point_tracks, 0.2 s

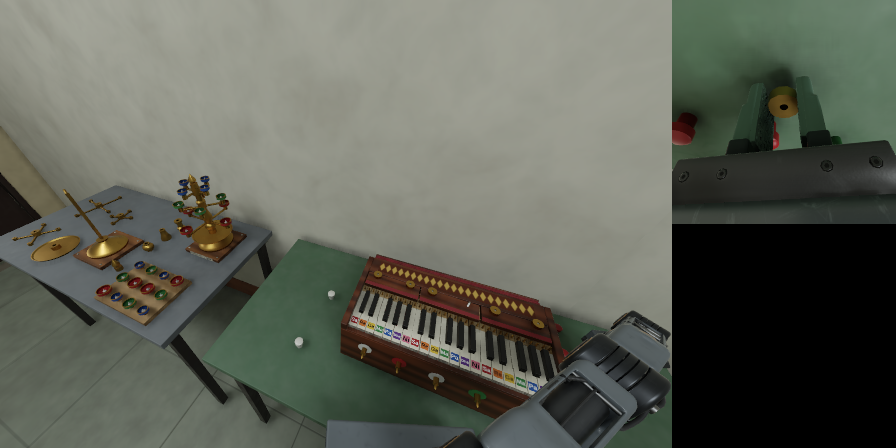R 736 406 714, 2 78 62, -13 62 -78, 23. Base. Camera 792, 0 -78 -62
0: (618.4, 343.4, 0.640)
1: (584.7, 355.7, 0.731)
2: (594.7, 371.5, 0.697)
base: (0.000, 0.000, 0.000)

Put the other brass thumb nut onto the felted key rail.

0: (625.0, 332.8, 0.614)
1: (591.5, 351.2, 0.696)
2: (597.1, 358.7, 0.680)
